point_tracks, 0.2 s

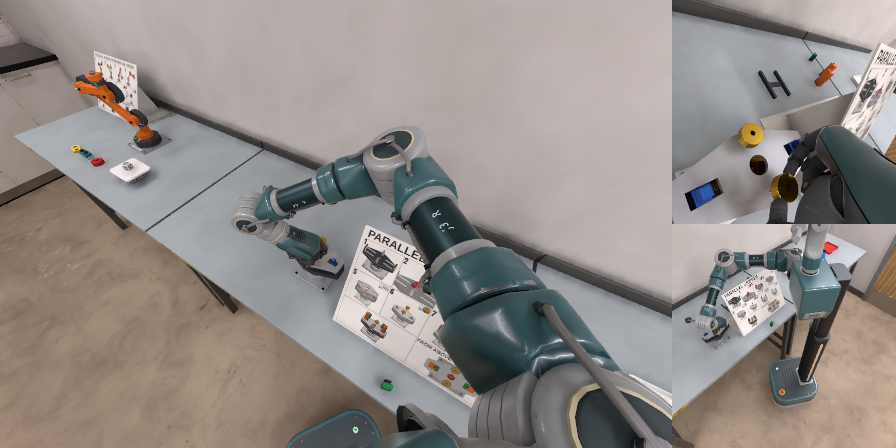R -78 95 693, -1 66 75, 100 2 0, 13, tips 18 27 107, 18 65 109, 6 46 63, -10 42 56, -22 42 51. Base. Camera 1517, 0 -65 -76
0: (303.0, 230.0, 0.603)
1: (300.6, 257.7, 0.693)
2: (312.6, 257.9, 0.693)
3: (0.018, 0.027, 0.107)
4: (0.018, 0.065, 0.109)
5: (0.006, 0.046, 0.063)
6: (-0.010, 0.042, 0.056)
7: (-0.022, 0.042, 0.051)
base: (0.000, 0.000, 0.000)

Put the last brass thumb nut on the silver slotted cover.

0: (303.5, 231.6, 0.607)
1: (303.4, 259.0, 0.697)
2: (310.7, 259.1, 0.697)
3: (0.018, 0.036, 0.103)
4: (0.020, 0.054, 0.104)
5: (0.006, 0.046, 0.062)
6: (-0.010, 0.042, 0.057)
7: (-0.021, 0.042, 0.051)
